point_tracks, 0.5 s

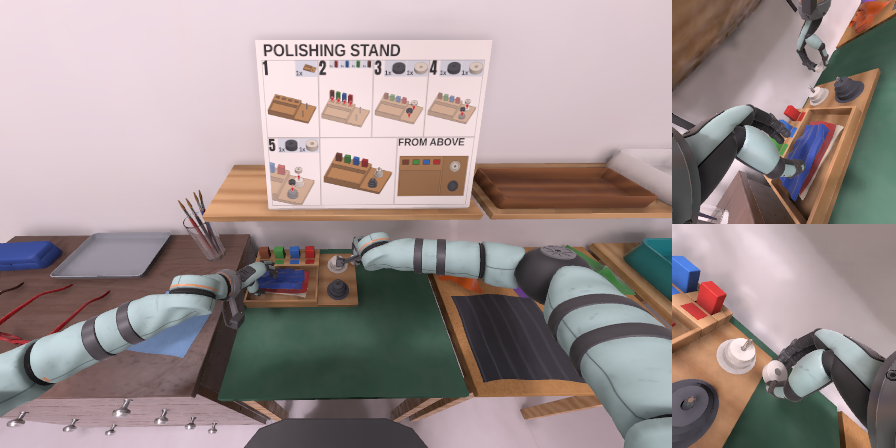R 61 105 690, -9 66 74, 0 -74 67, 25, tips 12 19 104, 18 57 105, 4 56 105. L -180 156 591, 13 54 83, -47 77 -43, 36, tips 13 -15 105, 18 -63 105, 3 -64 105. Base. Head 0 37. Camera 642, 0 -72 -70
0: (362.0, 232.5, 0.601)
1: (355.3, 263.4, 0.675)
2: (354.4, 251.2, 0.705)
3: (0.012, 0.019, 0.104)
4: (0.018, 0.057, 0.105)
5: (0.004, 0.056, 0.105)
10: (245.7, 264.5, 0.492)
11: (260.1, 291.6, 0.579)
12: (272.9, 272.9, 0.603)
13: (0.013, -0.015, 0.105)
14: (0.018, -0.063, 0.105)
15: (0.003, -0.064, 0.105)
base: (0.000, 0.000, 0.000)
head: (-0.002, 0.650)

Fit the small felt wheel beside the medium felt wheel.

0: (346.3, 226.2, 0.618)
1: (341.4, 254.8, 0.698)
2: (341.2, 246.9, 0.718)
3: (0.015, 0.035, 0.100)
4: (0.018, 0.046, 0.102)
5: (0.004, 0.051, 0.103)
10: (245.7, 264.5, 0.491)
11: (260.1, 291.7, 0.579)
12: (273.0, 272.9, 0.603)
13: (0.013, -0.014, 0.105)
14: (0.018, -0.064, 0.105)
